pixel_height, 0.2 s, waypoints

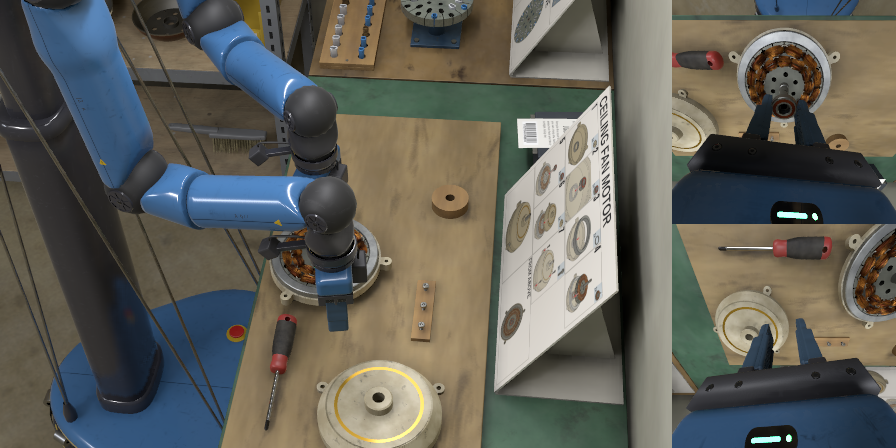R -71 1277 1014, 0 100 0, -5 0 100, 34. L -98 1296 1222, 0 100 0, 32 0 95, 33. Base. Camera 1436, -4 73 68, 100 6 0

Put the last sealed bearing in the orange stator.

R336311159 L320218136500500500467 B500500500
